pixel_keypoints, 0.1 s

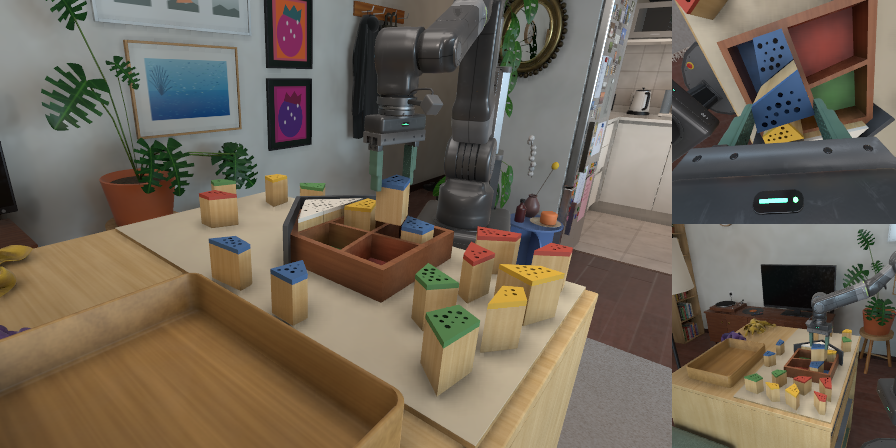R 105 -80 777, -1 94 35, -80 20 -57, 71. Base. Camera 354, 2 -94 -35

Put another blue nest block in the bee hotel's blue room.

R559347506570440502539449510 B500500500
